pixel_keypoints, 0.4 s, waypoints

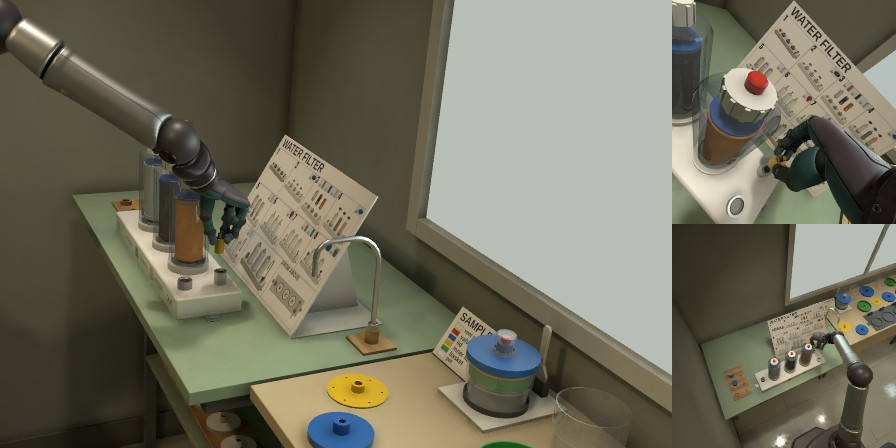R -220 24 1606, -10 92 37, 72 -19 67, 10, tips 15 32 124, 24 57 126, 6 57 125, -10 43 56, -22 42 51. Base. Camera 744, 8 -93 -35

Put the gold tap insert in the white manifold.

R352460485347552486355549482t502511497i499493498m501497499r500500500l501499501 B500500500
